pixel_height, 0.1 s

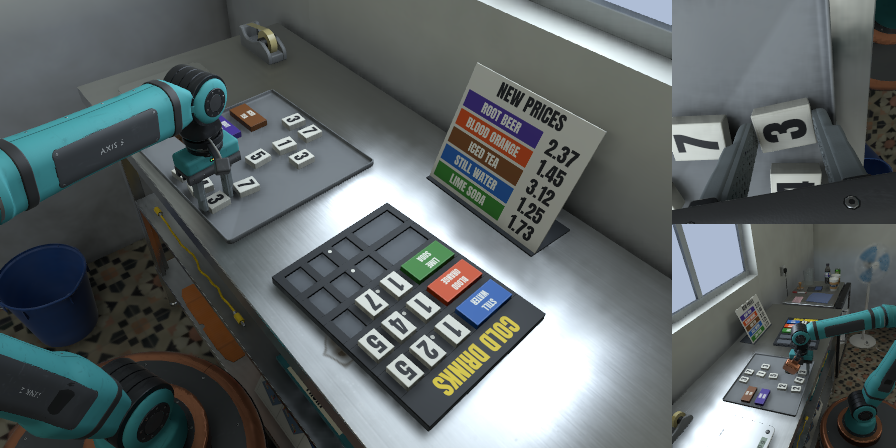R -231 707 786, 0 100 0, -72 0 -69, 46. Camera 730, 0 70 71, 100 0 0

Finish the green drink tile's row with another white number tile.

R215196023500500500487
